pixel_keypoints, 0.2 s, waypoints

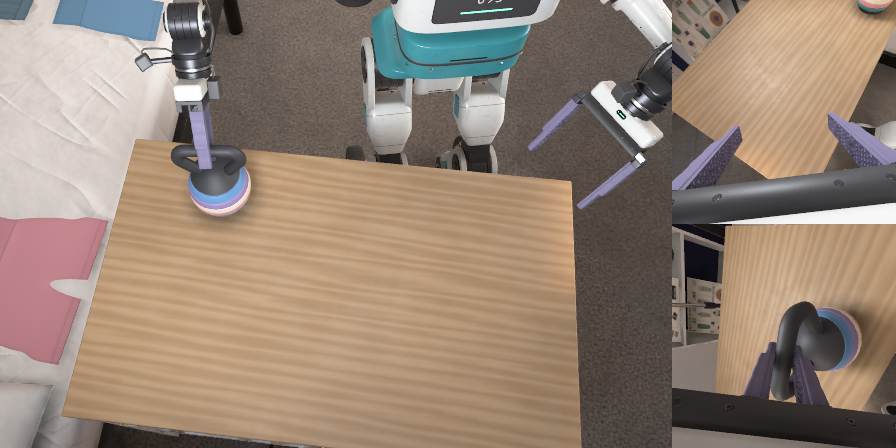R -250 -126 1175, 3 86 51, 1 -51 86, 24. L 408 -93 1104, -49 59 65, -53 -79 32, 128. Camera 1229, 0 -38 -93

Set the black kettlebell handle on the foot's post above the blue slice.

R363312502369412495375392507 L774354500696377500749469500
